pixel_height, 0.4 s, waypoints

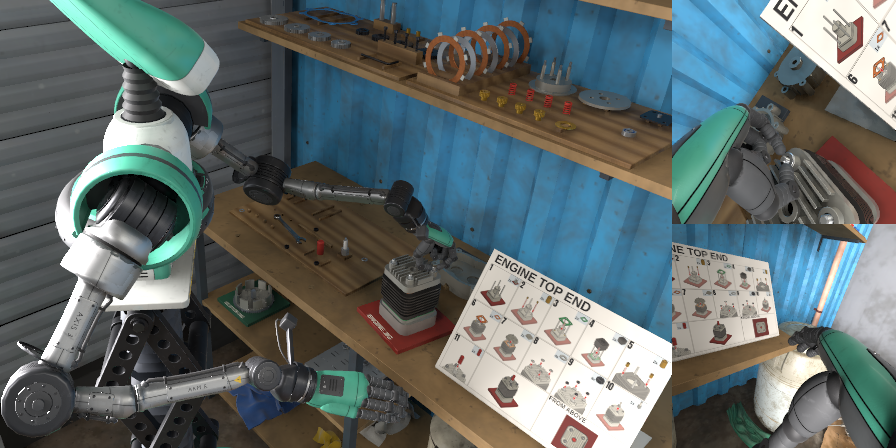R 98 872 824, 47 81 35, 88 -39 -27, 96, tips 15 -21 118, 21 115 119, 4 116 120, -12 116 116, -28 111 97. L 269 871 1235, -2 100 1, -97 -1 -26, 4, tips 18 -32 107, 18 -59 108, 7 -44 67, -10 -41 60, -22 -41 54. Base. Camera 1038, 2 52 85, 100 -5 0

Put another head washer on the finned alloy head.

R367400165500500500499t500500500i500500500m500500499r500500500l500502499 L433269167500500500505t500504500i499495500m500500502r500500501l500500501 B500500500
